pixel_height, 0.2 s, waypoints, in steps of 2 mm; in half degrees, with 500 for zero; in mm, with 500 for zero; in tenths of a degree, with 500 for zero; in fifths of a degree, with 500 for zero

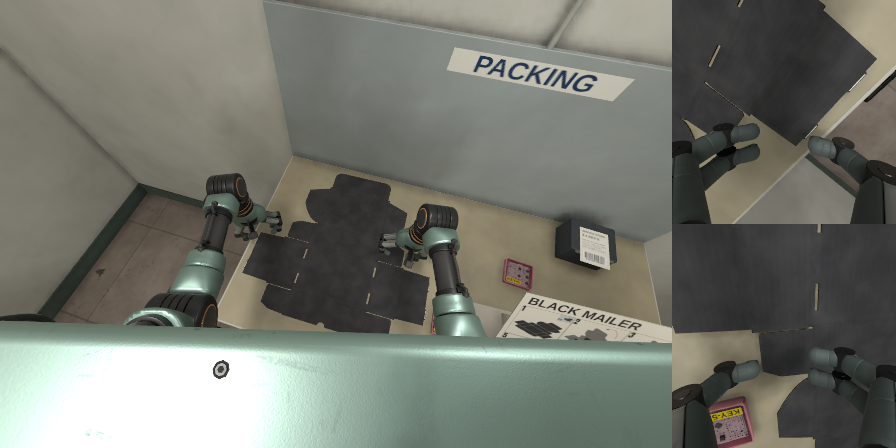R 182 792 318, -18 98 5, -94 -19 27, 46, tips 0 -32 130, 12 31 130, -12 31 130. L -220 787 382, 15 99 -2, -94 14 -31, 46, tips 0 32 130, 12 -31 130, -12 -31 130. Base. Head 2 62. Camera 1629, 0 88 47, 100 0 0

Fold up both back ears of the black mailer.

R396253418500500500499t500500500i500500500m500500500 L274229421503527498501t500500500i500500500m500500500 B500500500
